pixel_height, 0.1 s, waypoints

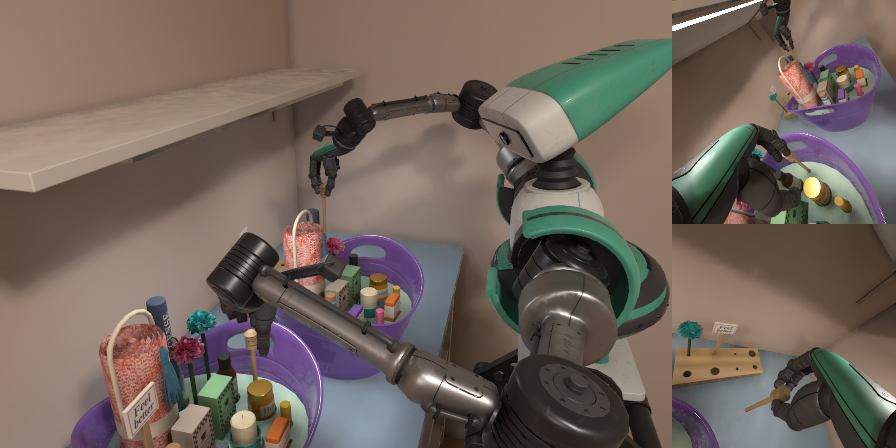R -38 380 1187, -3 100 3, -66 -4 75, 12, tips 16 33 124, 24 60 125, 6 61 125, -10 43 56, -22 42 51. L -117 415 619, -3 98 18, 20 18 -96, 43, tips 15 -18 124, 24 -76 125, 6 -76 125, -10 -40 66, -21 -39 60. Base. Camera 684, -1 37 93, 100 2 0

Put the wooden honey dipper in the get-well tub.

R340181332497501498488t501512496i499495498m500495498r500500500l501499501 L261332269500500500499t500500500i500500500m500501500r500500500l501500499 B500500500
